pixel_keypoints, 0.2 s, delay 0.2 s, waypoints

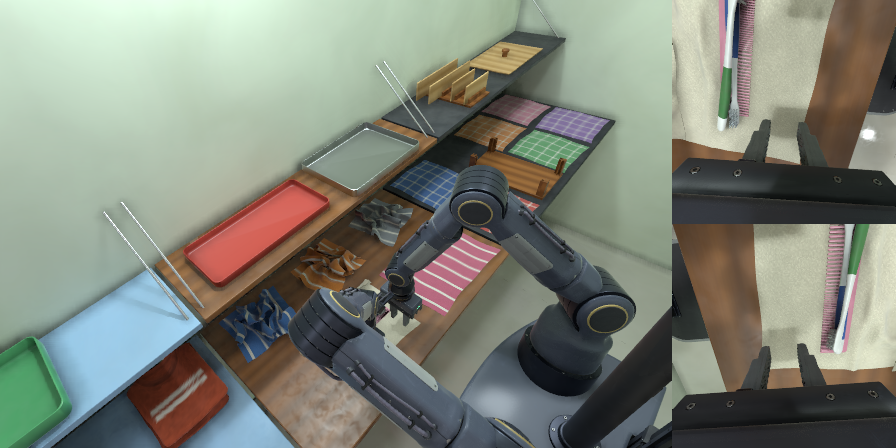R 187 273 1091, 10 72 69, -71 -43 55, 32. L 80 347 1028, 10 72 69, 72 43 -55, 32. Base. Camera 1013, -10 -72 -69

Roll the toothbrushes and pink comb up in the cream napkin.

R566610509572653509558638509 L529661510537702511525686507 B500500500
